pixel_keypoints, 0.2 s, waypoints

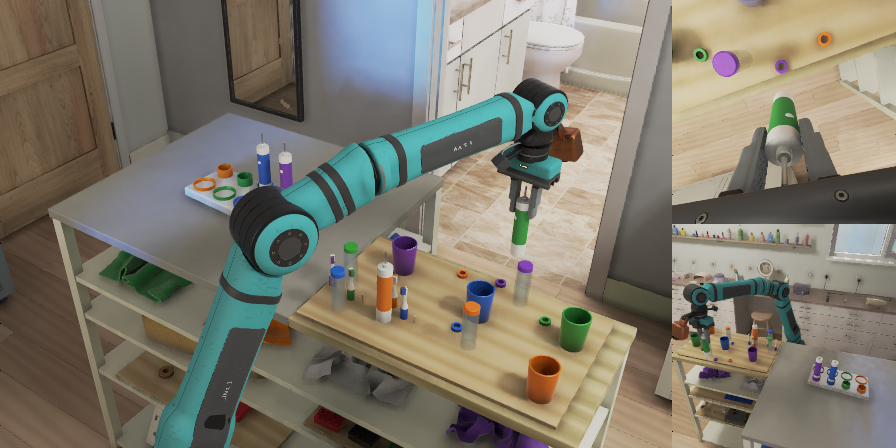R 375 -31 1500, 1 84 54, -75 -35 56, 30. Base. Camera 1856, -1 -84 -55

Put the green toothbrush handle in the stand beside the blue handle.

R645348541650430542631422537 B500501500
